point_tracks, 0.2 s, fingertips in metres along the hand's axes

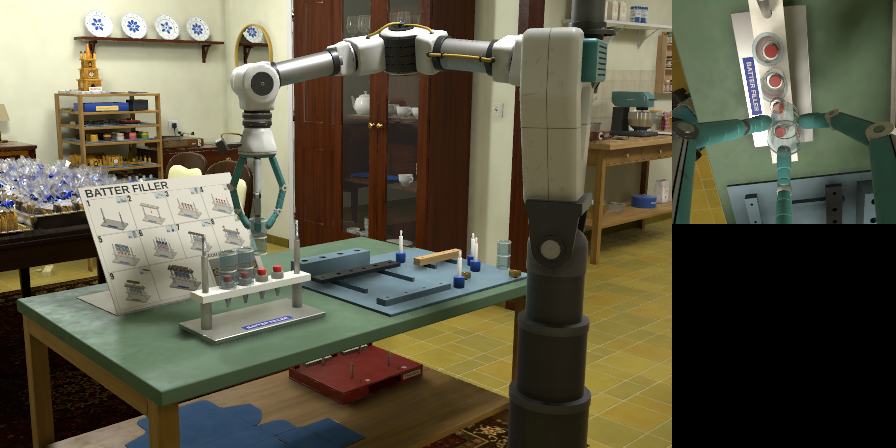R -162 2 1572, -1 98 21, -8 -21 97, 30, tips 0 -20 199, 20 12 199, -18 11 199. Base. Camera 507, 0 -98 -19
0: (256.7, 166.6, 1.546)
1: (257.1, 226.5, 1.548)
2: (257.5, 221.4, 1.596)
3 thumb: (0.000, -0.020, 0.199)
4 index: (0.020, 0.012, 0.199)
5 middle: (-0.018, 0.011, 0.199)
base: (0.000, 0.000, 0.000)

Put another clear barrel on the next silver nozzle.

0: (259.7, 176.9, 1.543)
1: (260.0, 236.1, 1.551)
2: (260.3, 232.2, 1.586)
3 thumb: (0.000, -0.011, 0.196)
4 index: (0.005, 0.004, 0.194)
5 middle: (-0.005, 0.003, 0.195)
